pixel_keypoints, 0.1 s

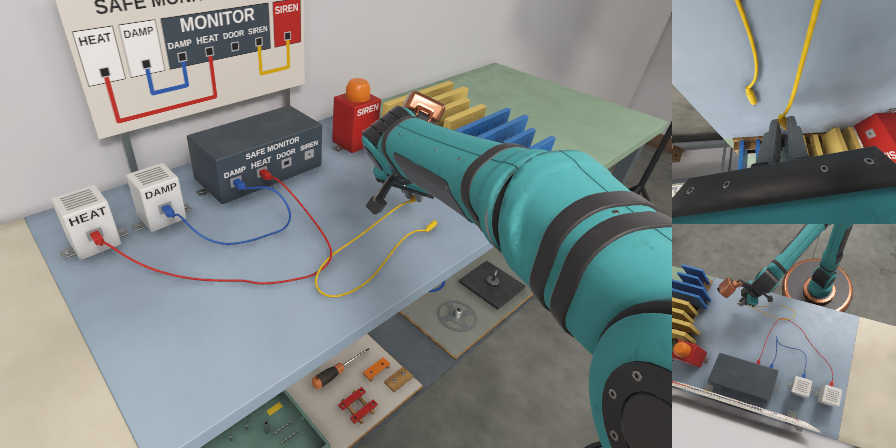R 155 -59 908, 29 30 91, -87 -32 38, 11. Camera 579, 4 -78 -62

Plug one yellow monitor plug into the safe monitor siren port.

R569385483575429493565426485
